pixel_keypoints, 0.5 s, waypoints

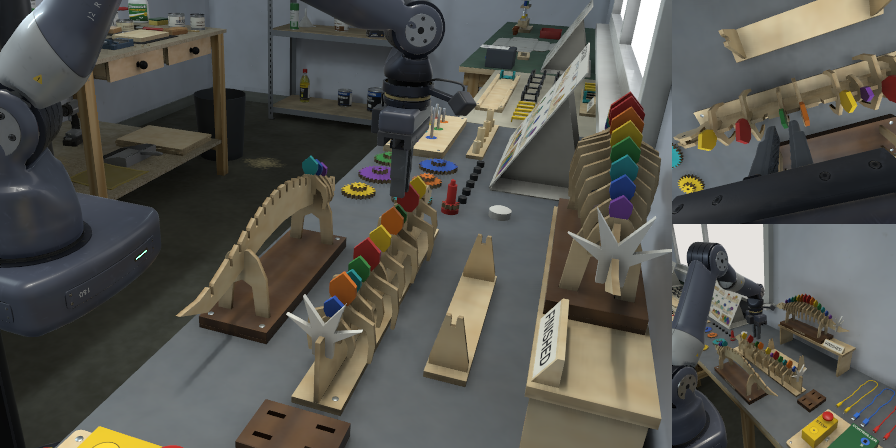R 93 -55 929, -4 91 41, -34 38 -86, 15. Base. Camera 491, 4 -91 -42

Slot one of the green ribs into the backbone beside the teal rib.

R567364520563475518557488519 B500500500
